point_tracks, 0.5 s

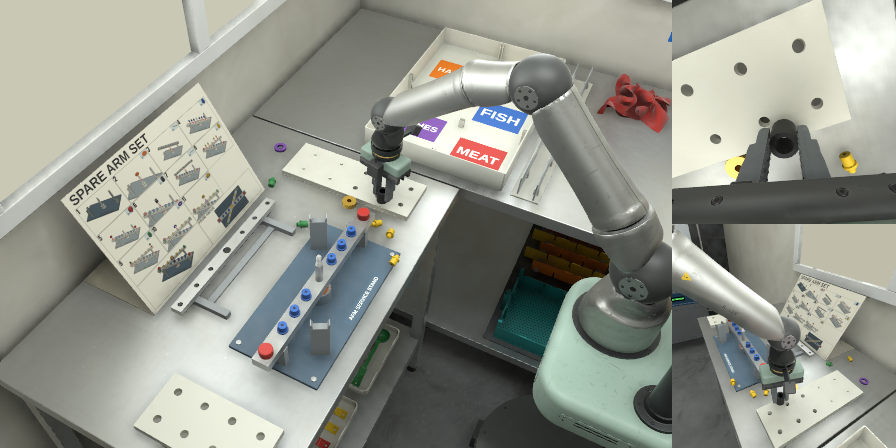R 110 -73 1506, 0 68 73, 72 51 -47, 25. Camera 1089, 0 -68 -73
0: (385.1, 152.2, 1.418)
1: (374.8, 186.9, 1.516)
2: (389.3, 196.2, 1.495)

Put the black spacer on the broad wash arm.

0: (371.1, 144.8, 1.315)
1: (365.2, 185.2, 1.407)
2: (372.1, 189.7, 1.398)
